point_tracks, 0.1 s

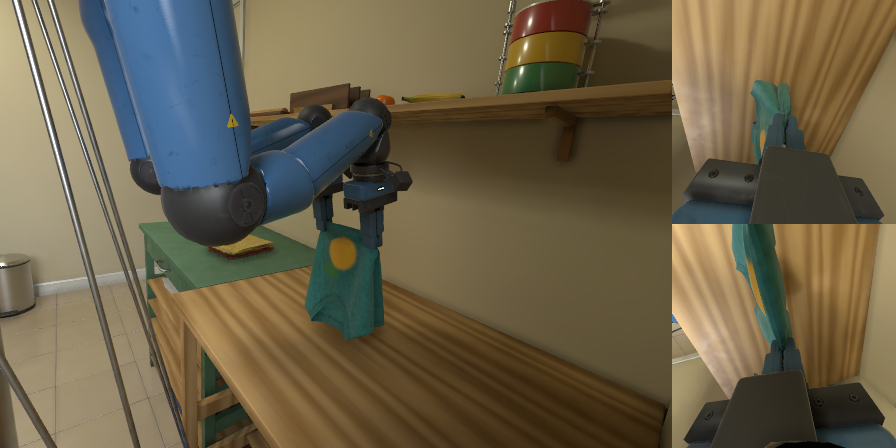R 72 32 612, 8 94 34, 76 -27 59, 7. L -27 1 725, 7 94 33, 76 -27 59, 7. Base. Camera 397, 8 -98 -21
0: (369.2, 179.1, 0.571)
1: (366.8, 241.7, 0.604)
2: (376.2, 237.6, 0.620)
10: (318.7, 171.9, 0.685)
11: (327.9, 221.8, 0.733)
12: (318.9, 225.0, 0.717)
base: (0.000, 0.000, 0.000)

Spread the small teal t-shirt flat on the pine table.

0: (367.1, 179.6, 0.561)
1: (365.5, 243.1, 0.594)
2: (374.7, 239.0, 0.609)
10: (316.1, 172.2, 0.674)
11: (325.8, 222.8, 0.722)
12: (317.2, 225.9, 0.707)
